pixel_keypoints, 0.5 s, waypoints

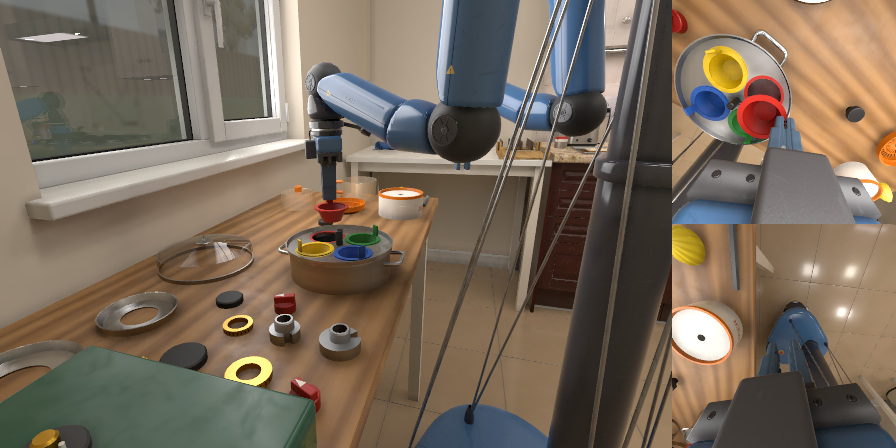R 365 -170 1073, 2 95 30, 100 -1 -5, 17. L -15 -65 797, 3 95 31, -13 -30 94, 3. Base. Camera 322, -3 -95 -30

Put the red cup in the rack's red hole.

R627347500 L480369482481455478484457487 B500500500
